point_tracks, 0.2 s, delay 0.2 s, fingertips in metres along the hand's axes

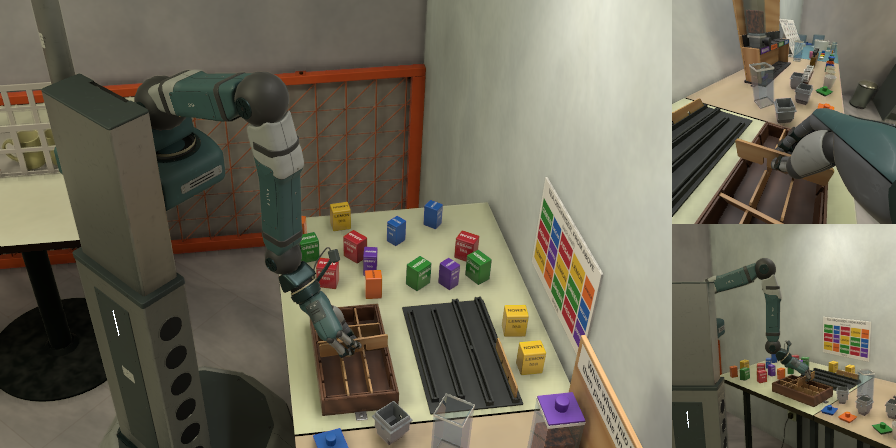R 37 249 1757, 58 55 60, 12 67 -73, 0, tips 15 41 124, 21 55 125, 4 56 125. Base. Camera 1356, -2 -80 -60
0: (318.9, 313.8, 1.685)
1: (352.1, 337.7, 1.764)
2: (353.4, 345.1, 1.750)
3 thumb: (0.015, 0.041, 0.124)
4 index: (0.021, 0.055, 0.125)
5 middle: (0.004, 0.056, 0.125)
base: (0.000, 0.000, 0.000)

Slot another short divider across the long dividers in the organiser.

0: (319.3, 314.9, 1.686)
1: (352.1, 338.6, 1.766)
2: (353.4, 346.1, 1.752)
3 thumb: (0.016, 0.054, 0.120)
4 index: (0.020, 0.046, 0.122)
5 middle: (0.004, 0.052, 0.123)
